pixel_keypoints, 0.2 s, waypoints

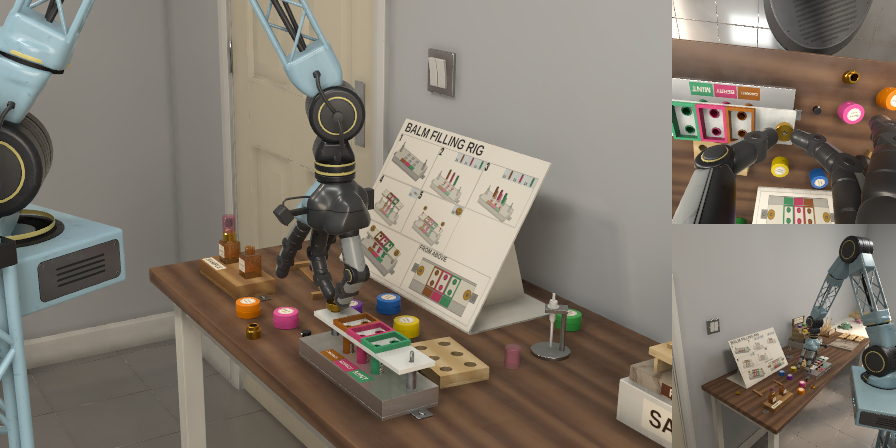R 0 101 1540, 0 95 31, -53 -26 81, 15, tips 0 -20 173, 30 113 166, 0 19 176, -30 110 168. Base. Camera 1452, 0 -96 -30

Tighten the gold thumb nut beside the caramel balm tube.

R498488500512610494486593506t500486503i500511491m500515503r500514490 B500500500
